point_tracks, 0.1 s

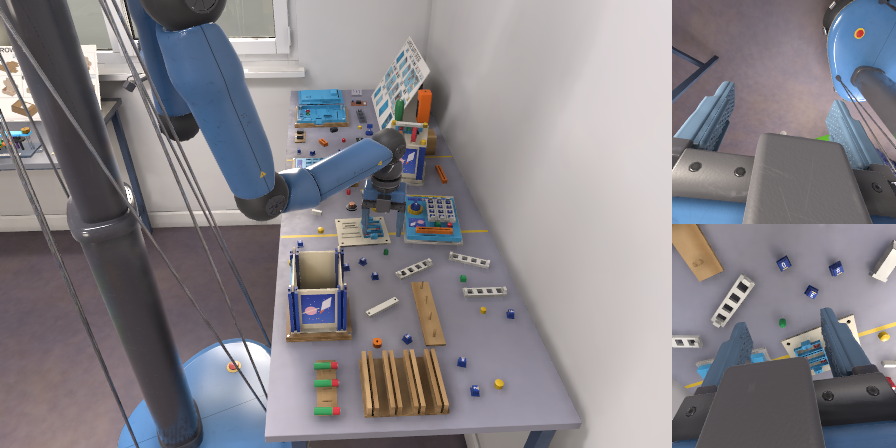R 112 10 1176, -1 80 60, -99 -9 12, 70. L -498 -305 1449, 0 80 60, 41 55 -73, 94. Base. Camera 846, 0 -80 -60
0: (384.3, 185.3, 1.104)
1: (399.6, 228.9, 1.171)
2: (362.5, 225.3, 1.181)
10: (159.9, 82.2, 1.377)
11: (171.9, 129.0, 1.408)
12: (165.6, 113.9, 1.490)
base: (0.000, 0.000, 0.000)

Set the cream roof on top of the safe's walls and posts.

0: (393.5, 186.4, 1.152)
1: (408.0, 228.2, 1.219)
2: (372.3, 224.7, 1.231)
10: (159.9, 82.2, 1.377)
11: (172.0, 129.0, 1.408)
12: (165.6, 113.9, 1.490)
